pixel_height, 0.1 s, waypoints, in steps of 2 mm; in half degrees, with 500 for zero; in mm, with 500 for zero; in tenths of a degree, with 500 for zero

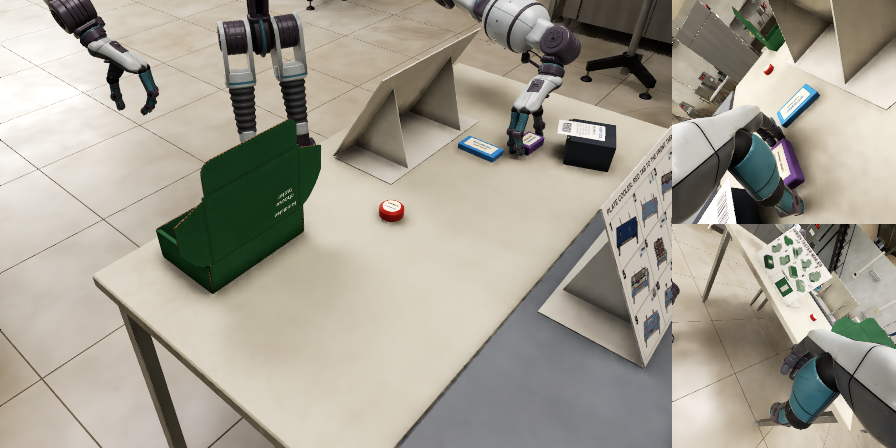R -522 685 1326, -5 98 -20, 98 0 -20, 52, tips 22 22 153, 30 94 154, 6 94 155. L 513 797 1331, 14 97 -17, 71 2 70, 98, tips 21 1 154, 30 -117 155, 6 -117 154. Base. Camera 1618, 0 63 77, 100 0 0

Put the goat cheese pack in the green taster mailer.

R133104466501500500501t500500500i500501500m500500500 L527137413500498500492t500496500i500502500m500505500 B500499500
